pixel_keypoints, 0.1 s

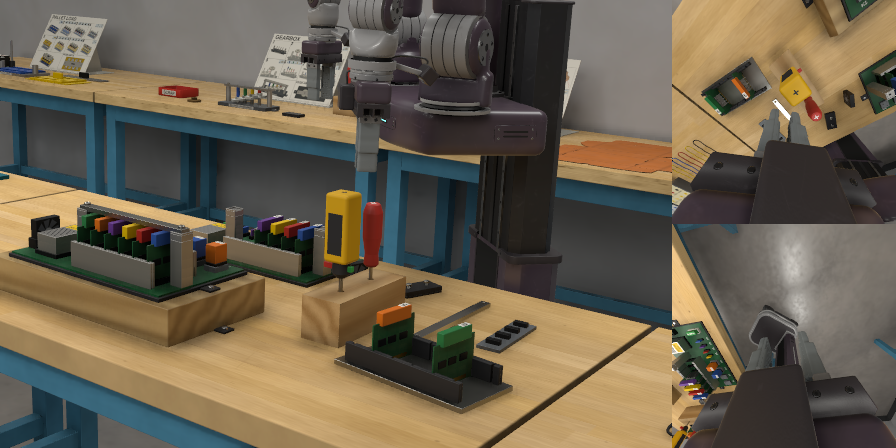R -36 -300 2370, -4 97 24, 59 -17 79, 40. L 44 -92 1525, -6 97 25, -10 -25 96, 16. Base. Camera 1415, 4 -97 -24

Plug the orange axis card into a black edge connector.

R485227500475307500491304500 L546303475536423474546430474 B500500500
